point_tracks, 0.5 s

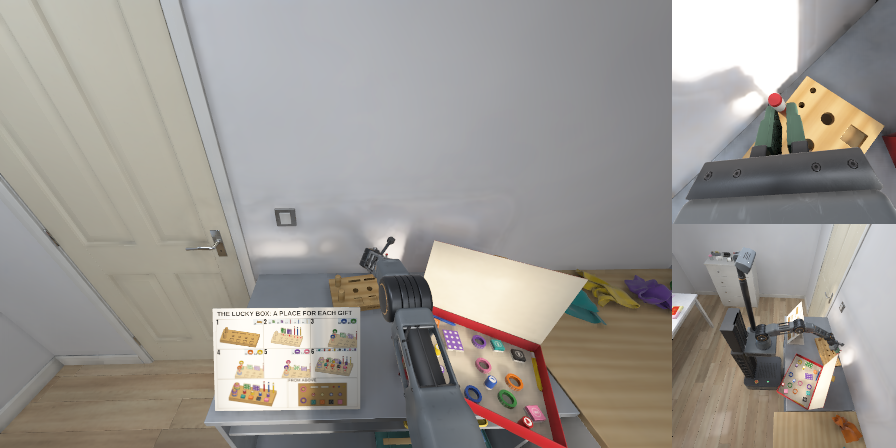R 213 172 992, 45 21 87, 81 30 -49, 10. Base. Camera 808, 0 -85 -53
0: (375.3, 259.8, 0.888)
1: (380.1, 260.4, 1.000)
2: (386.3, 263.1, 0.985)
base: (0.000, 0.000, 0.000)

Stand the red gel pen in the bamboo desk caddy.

0: (374.9, 262.4, 0.891)
1: (379.8, 262.7, 1.002)
2: (385.5, 265.2, 0.989)
